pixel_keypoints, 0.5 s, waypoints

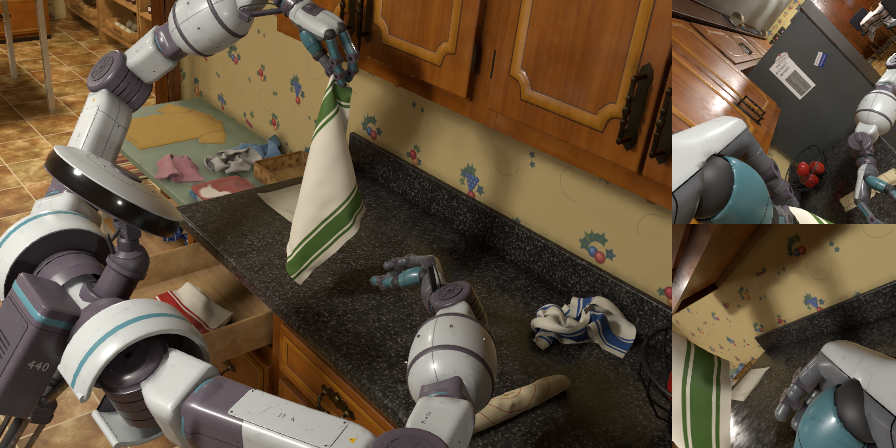R 104 106 1642, -80 6 60, 54 -37 75, 35, tips 22 30 154, 30 85 154, 6 86 154. L 10 -302 1616, 38 86 35, -64 -3 77, 0, tips 20 -49 154, 30 -64 155, 5 -61 154. Base. Camera 1957, 6 -88 -47

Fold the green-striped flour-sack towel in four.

R598573500543582501554567499t500500500m500501500 L481198500t505464484i499525489m502509495 B500500500
